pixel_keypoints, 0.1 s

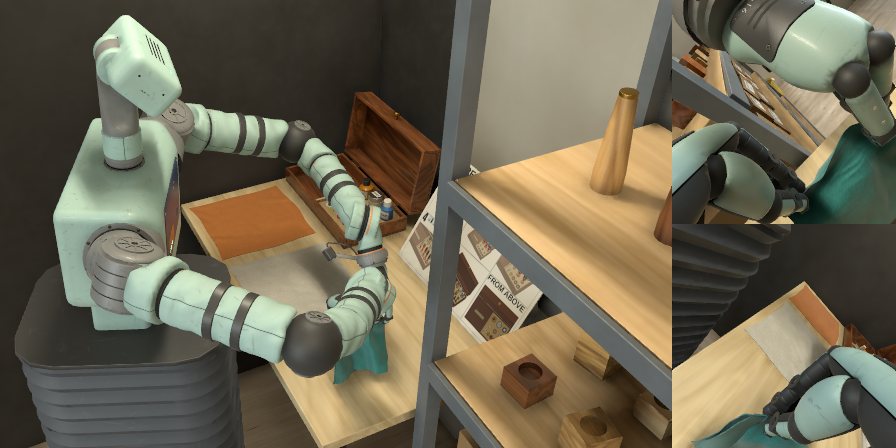R 5 216 1535, -1 81 59, -45 -53 72, 0, tips 9 31 105, 17 39 105, 3 42 106. L 86 194 1563, 0 81 58, -44 -52 73, 0, tips 13 -29 105, 18 -40 105, 4 -42 105. Base. Camera 1218, 0 -81 -59

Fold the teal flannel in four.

R498592514500664513495654513t507532485i498484491m501489494 L538574514534636513539645513t504469486i498516492m500509494 B500500500
